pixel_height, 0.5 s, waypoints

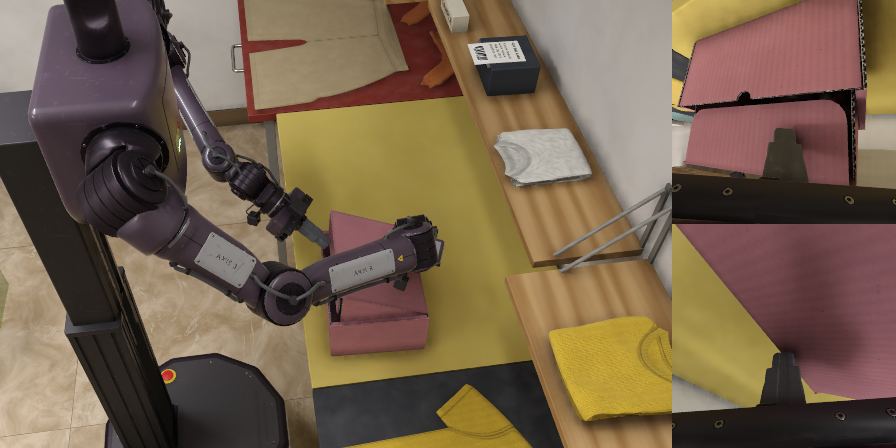R 166 1257 1005, 13 90 43, -96 0 29, 0. L -37 1229 1031, 76 56 -33, 40 1 92, 0. Base. Camera 1397, -1 75 66, 100 1 0

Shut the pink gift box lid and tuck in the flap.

R415260133500500500501 L323246152500500500500 B500500500
